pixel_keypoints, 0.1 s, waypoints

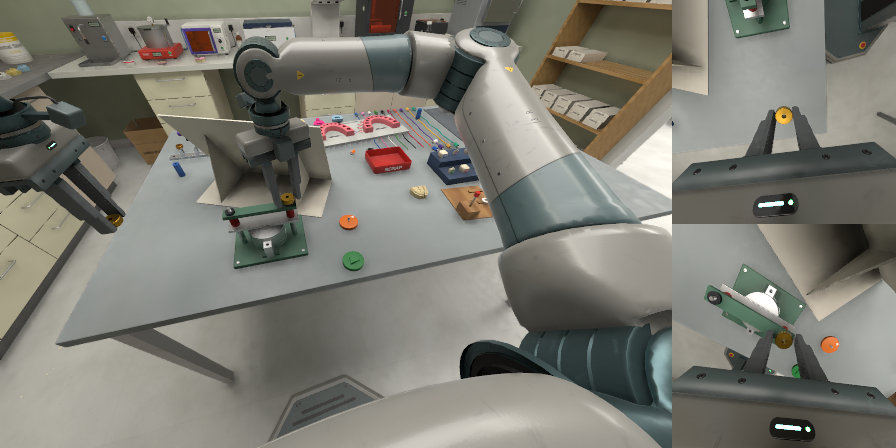R -117 -64 535, 0 67 74, 81 -44 40, 40. L -438 -8 434, 0 67 74, 22 72 -65, 31. Camera 501, 0 -67 -74

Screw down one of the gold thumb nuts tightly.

R441390500443464507458453493 L218412500270504507279481494
